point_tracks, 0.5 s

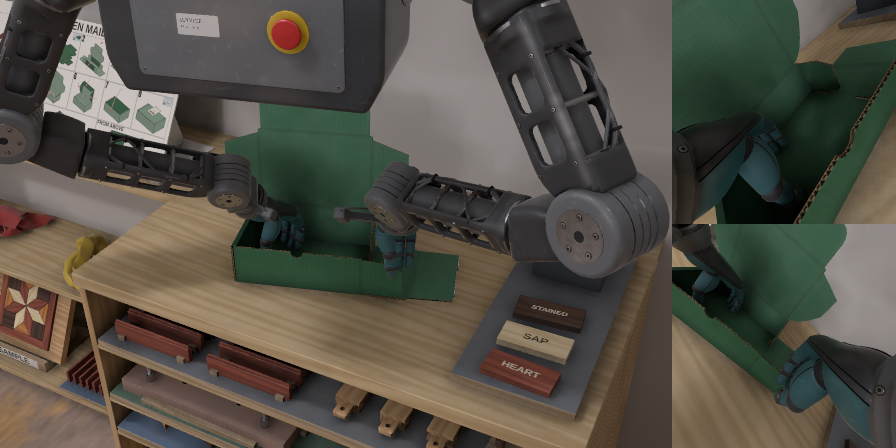R 92 70 1381, 4 85 52, 11 -52 85, 7, tips 15 37 123, 21 58 125, 4 60 125, -12 58 121. L -99 53 1549, 1 84 54, -58 44 -68, 63, tips 15 -8 125, 21 -86 125, 4 -86 125, -12 -87 122. Base. Camera 897, -2 -84 -54
0: (390.2, 202.4, 1.319)
1: (390.2, 270.4, 1.369)
2: (391.2, 261.0, 1.392)
3: (0.015, 0.037, 0.123)
4: (0.021, 0.058, 0.125)
5: (0.004, 0.060, 0.125)
6: (-0.012, 0.058, 0.121)
10: (277.9, 195.8, 1.485)
11: (266.6, 262.5, 1.521)
12: (295.0, 241.6, 1.578)
13: (0.015, -0.008, 0.125)
14: (0.021, -0.086, 0.125)
15: (0.004, -0.086, 0.125)
16: (-0.012, -0.087, 0.122)
base: (0.000, 0.000, 0.000)

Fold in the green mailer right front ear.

0: (390.3, 203.6, 1.318)
1: (390.6, 270.7, 1.371)
2: (391.3, 263.2, 1.389)
3: (0.016, 0.039, 0.123)
4: (0.021, 0.055, 0.125)
5: (0.004, 0.058, 0.125)
10: (277.8, 196.4, 1.486)
11: (266.4, 263.2, 1.521)
12: (294.8, 242.2, 1.579)
14: (0.021, -0.087, 0.126)
